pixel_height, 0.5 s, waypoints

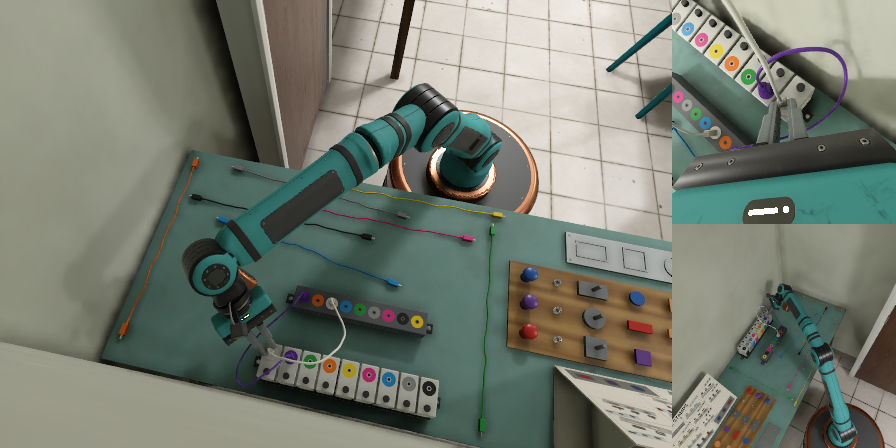R -127 865 125, 37 79 -49, -79 0 -61, 12. Camera 1002, 2 91 42, 100 -2 0

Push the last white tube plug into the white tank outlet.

R265345134500500500488
